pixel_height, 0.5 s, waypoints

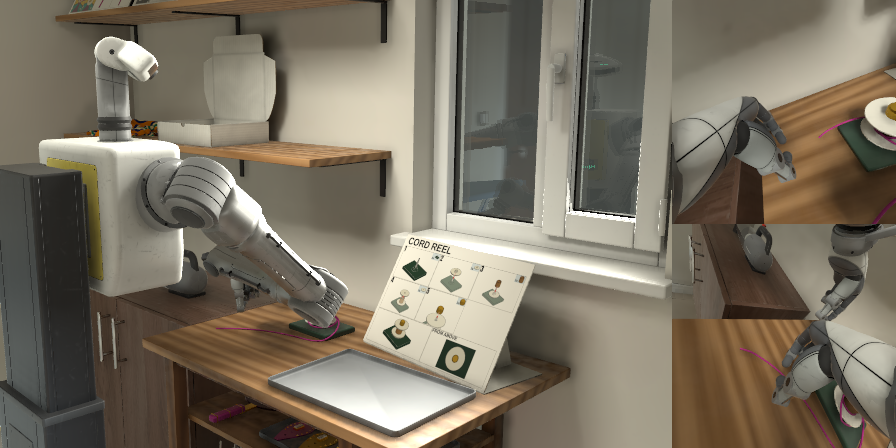R -249 603 1955, -2 100 0, 7 0 100, 6, tips 17 35 122, 19 68 123, 6 47 81, -11 44 72. L -189 564 2123, 20 96 -18, -64 -1 -77, 5, tips 17 -35 122, 19 -66 124, 7 -47 80, -11 -44 72. Base. Camera 673, 0 19 98, 100 1 0

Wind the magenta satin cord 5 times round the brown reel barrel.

R235307064502496498501t500500500i500500500m500500500r500500500 L269275112498499498499t500500500i500500500m500500500r500500500 B500500500
